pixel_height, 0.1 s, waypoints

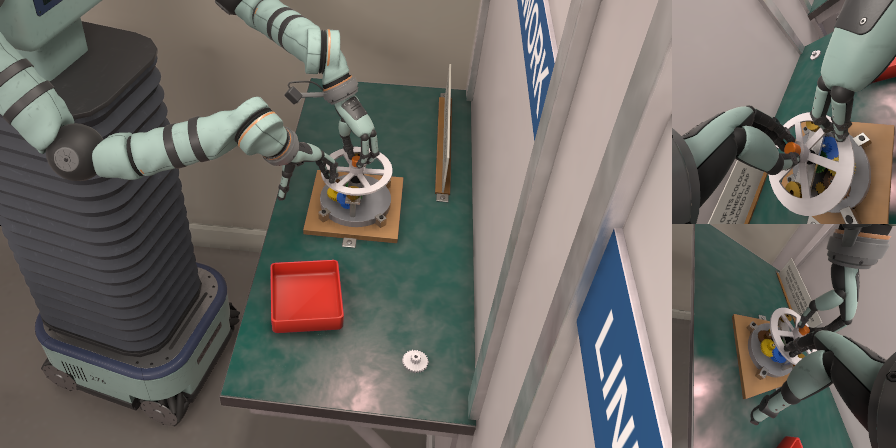R -49 822 941, 0 100 -1, 84 0 55, 81, tips 13 -10 103, 18 89 104, 3 90 105. L 44 804 999, 0 100 0, -74 0 67, 12, tips 13 -27 104, 20 -52 105, 5 -51 105. Base. Camera 928, 0 70 72, 100 -1 0

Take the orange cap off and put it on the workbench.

R305187100500500500500t500500500i500500500 L356155127500500501488t501487496i499508497m500508497
